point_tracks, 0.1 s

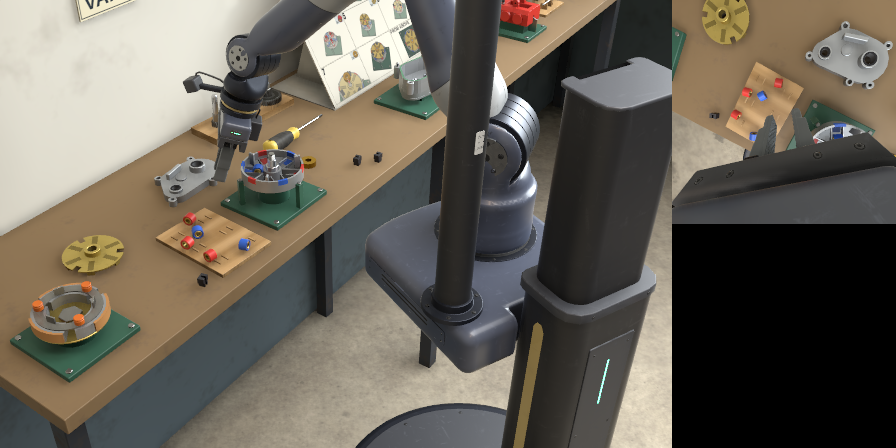R -202 -96 1474, -31 79 53, -10 -58 81, 25. Base. Camera 894, -1 -81 -58
0: (236.7, 109.1, 1.410)
1: (219.8, 175.1, 1.456)
2: (220.0, 161.6, 1.492)
base: (0.000, 0.000, 0.000)

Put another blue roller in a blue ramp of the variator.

0: (224.2, 131.2, 1.407)
1: (208.7, 198.0, 1.447)
2: (206.1, 184.3, 1.483)
